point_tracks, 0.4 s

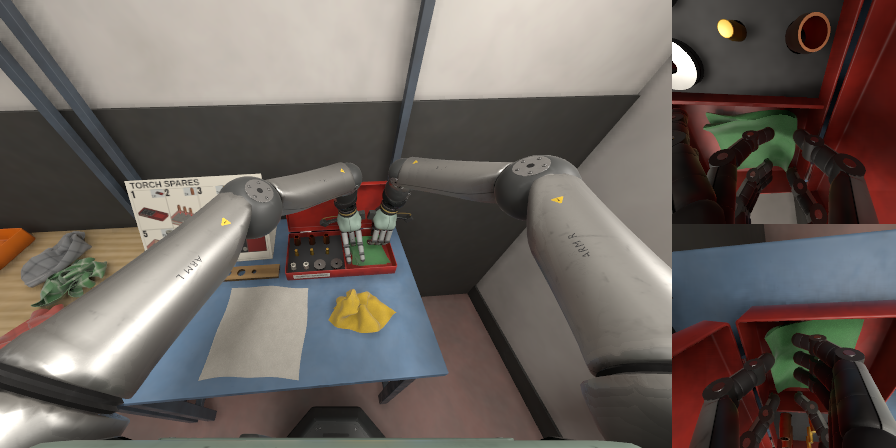R 142 46 828, -17 64 75, 9 77 -64, 21, tips 0 -20 145, 23 18 146, 0 18 147, -23 18 146. L 60 49 823, 16 62 77, -8 -77 63, 21, tips 0 20 145, 23 -101 130, 0 -19 147, -23 -101 130. Base. Head 0 45. Camera 669, 0 -70 -71
0: (384.4, 213.7, 0.738)
1: (372.4, 231.2, 0.841)
2: (374.6, 240.0, 0.815)
3: (0.000, -0.020, 0.145)
4: (0.023, 0.018, 0.146)
5: (0.000, 0.018, 0.147)
6: (-0.023, 0.018, 0.146)
10: (347.6, 215.4, 0.731)
11: (350.7, 232.0, 0.836)
12: (352.1, 240.9, 0.810)
13: (0.000, 0.020, 0.145)
14: (0.023, -0.101, 0.130)
15: (0.000, -0.019, 0.147)
16: (-0.023, -0.101, 0.130)
base: (0.000, 0.000, 0.000)
head: (0.000, 0.785)

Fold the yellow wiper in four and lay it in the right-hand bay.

0: (385.0, 211.2, 0.731)
1: (372.4, 227.4, 0.838)
2: (374.5, 236.6, 0.813)
3: (0.000, -0.021, 0.145)
4: (0.023, 0.017, 0.147)
5: (0.000, 0.019, 0.147)
6: (-0.023, 0.018, 0.147)
10: (347.5, 213.1, 0.723)
11: (350.5, 228.3, 0.832)
12: (351.8, 237.6, 0.808)
14: (0.023, -0.102, 0.129)
15: (0.000, -0.019, 0.146)
16: (-0.023, -0.102, 0.130)
